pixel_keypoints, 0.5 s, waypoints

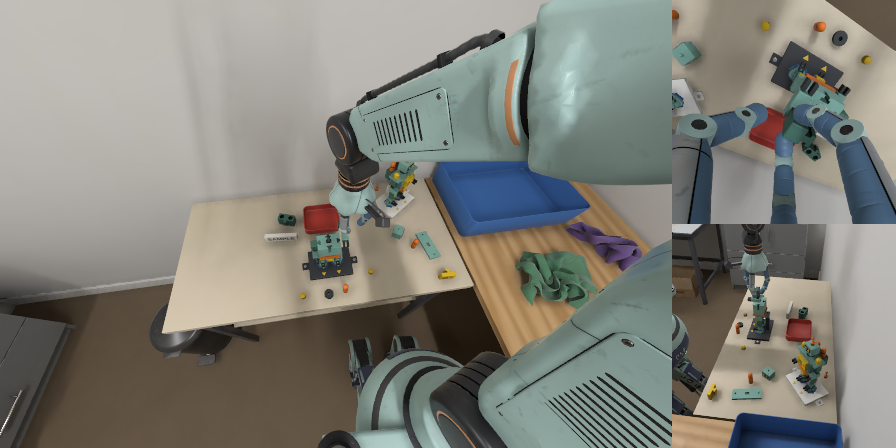R 35 -4 549, 1 52 85, -99 10 -5, 26, tips 0 -25 147, 16 9 151, -16 9 150. Base. Camera 705, 0 -53 -85

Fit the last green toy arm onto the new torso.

R515473593518512575507514576t500501500i495499498m505499499 B500500500
